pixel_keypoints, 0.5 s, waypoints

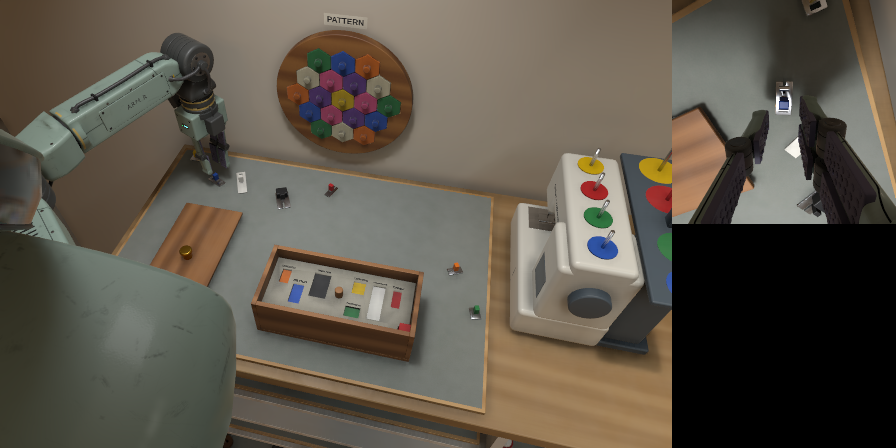R -262 -134 1063, 0 65 76, 61 -60 51, 26. Base. Camera 788, 0 -65 -76

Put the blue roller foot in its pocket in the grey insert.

R369353519372427519388410517 B500500500
